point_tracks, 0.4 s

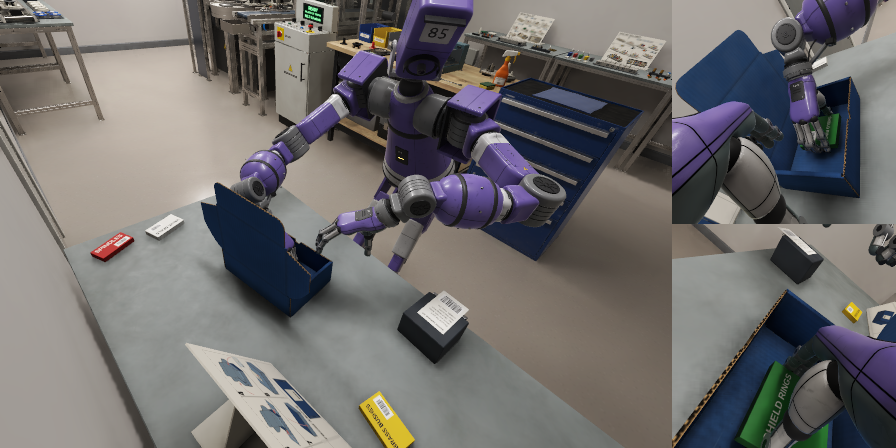R -154 109 955, -10 77 63, 79 45 -42, 87, tips 15 -10 124, 20 93 128, 4 91 126, -13 92 122. L 20 57 819, -24 75 62, 97 21 12, 96, tips 16 12 123, 21 -106 124, 4 -106 126, -13 -107 122. Base. Camera 739, 10 -77 -63
0: (280.5, 229.4, 0.879)
1: (267.3, 252.2, 0.977)
2: (294.6, 270.9, 0.933)
3: (0.015, -0.010, 0.124)
4: (0.020, 0.093, 0.128)
5: (0.004, 0.091, 0.126)
6: (-0.013, 0.092, 0.122)
10: (357.0, 208.3, 0.744)
11: (366.3, 251.3, 0.826)
12: (320.1, 241.7, 0.812)
13: (0.016, 0.012, 0.123)
14: (0.021, -0.106, 0.124)
15: (0.004, -0.106, 0.126)
16: (-0.013, -0.107, 0.122)
base: (0.000, 0.000, 0.000)

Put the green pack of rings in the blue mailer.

0: (280.7, 234.7, 0.892)
1: (269.2, 257.9, 0.987)
2: (292.6, 274.1, 0.948)
3: (0.015, -0.009, 0.124)
5: (0.004, 0.090, 0.126)
10: (357.1, 208.3, 0.744)
11: (366.3, 251.3, 0.826)
12: (320.1, 241.7, 0.812)
15: (0.004, -0.107, 0.126)
16: (-0.012, -0.107, 0.122)
